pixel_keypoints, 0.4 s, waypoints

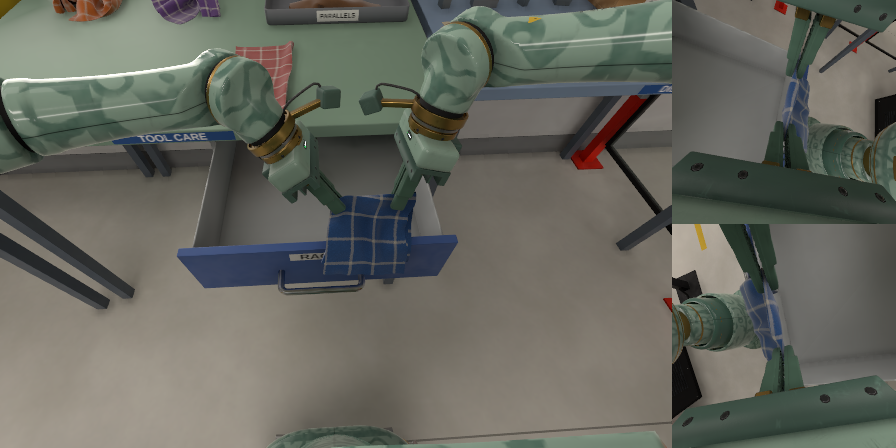R 96 -38 491, -22 70 68, -6 -70 71, 4. L 0 -33 487, 56 57 60, 6 70 -72, 4. Base. Head -3 56. Camera 1270, 0 -56 -83

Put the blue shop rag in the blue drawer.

R566418789545497753544488740 L457436788496499758496488744 B500500500
